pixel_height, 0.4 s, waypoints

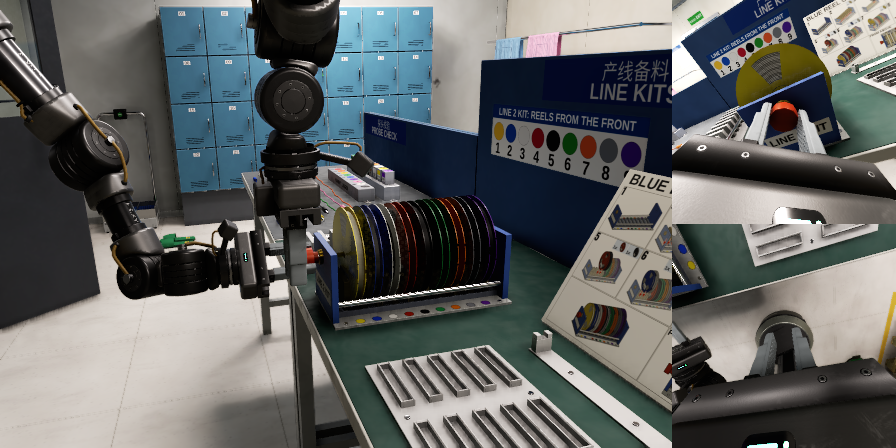R -58 236 609, -1 100 0, 24 0 -97, 24. L -62 313 867, 97 0 25, 20 61 -77, 35. Base. Camera 413, -1 28 96, 100 3 0

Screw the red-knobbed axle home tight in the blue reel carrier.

R294270178 L306257101501500500511 B500500500
